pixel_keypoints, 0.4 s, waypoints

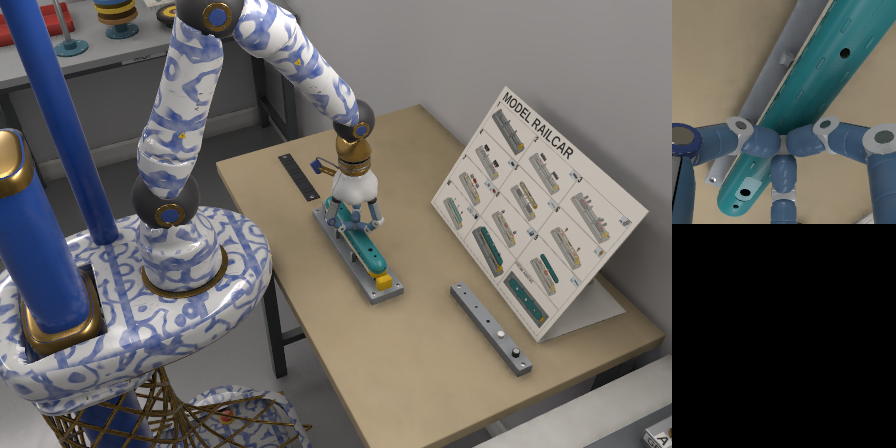R 39 6 1294, 3 74 67, 91 -30 29, 7, tips 0 -11 131, 10 5 132, -10 6 132. Base. Camera 950, -3 -74 -67

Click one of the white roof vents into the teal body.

R518437503513509503522504502t500510493i487491489m513493489 B500500500
